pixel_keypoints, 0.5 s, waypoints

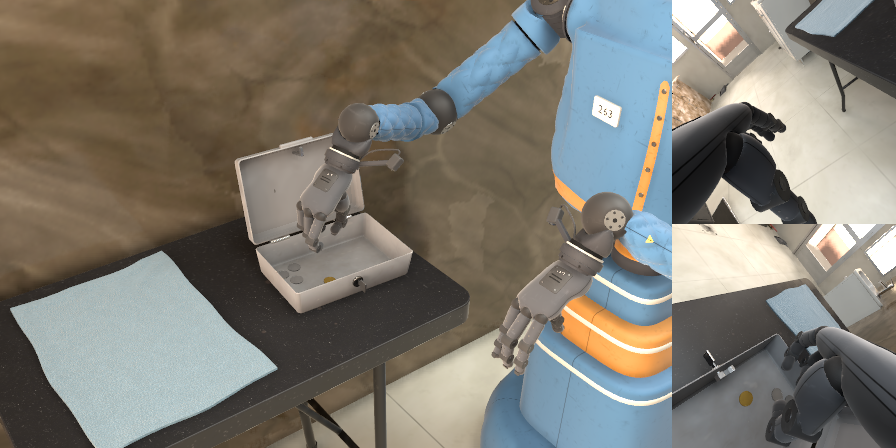R -20 30 1452, -3 80 60, -64 44 -63, 22, tips 17 19 108, 26 73 109, 6 43 75, -13 40 66. L 300 178 1225, 1 84 54, 82 -31 47, 96, tips 17 13 122, 29 -106 123, 6 -107 125, -18 -107 121. Camera 895, -1 -84 -54

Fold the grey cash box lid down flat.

R490412491488477500479502492t500492503i500507503m500500500r500500500 L703577500719650500666693500
